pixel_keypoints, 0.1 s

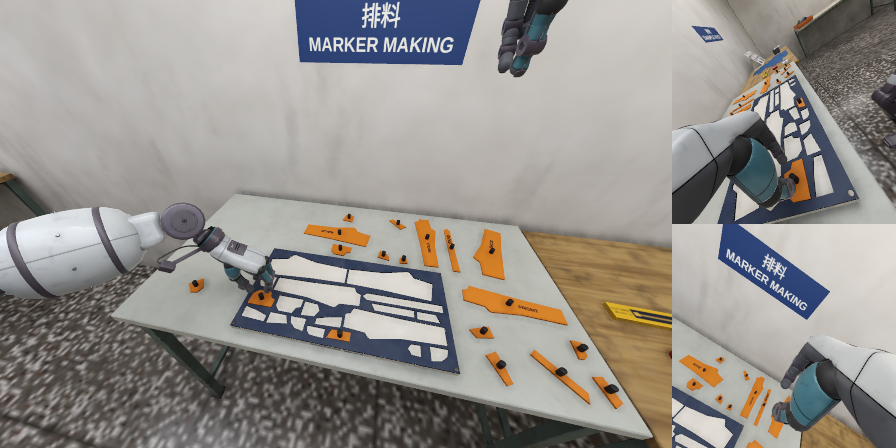R 263 -243 338, 0 78 63, 20 -62 76, 13, tips 21 34 153, 23 82 155, 8 54 93. L -215 175 634, 6 77 63, -100 4 4, 13, tips 21 -35 153, 23 -82 155, 8 -55 92. Base. Camera 604, 0 -78 -63

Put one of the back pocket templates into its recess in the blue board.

R728101500680253505673251495t500500500i500499499m500501501 L398544503409588503417589501t500500500i499500500m500500501 B500500500
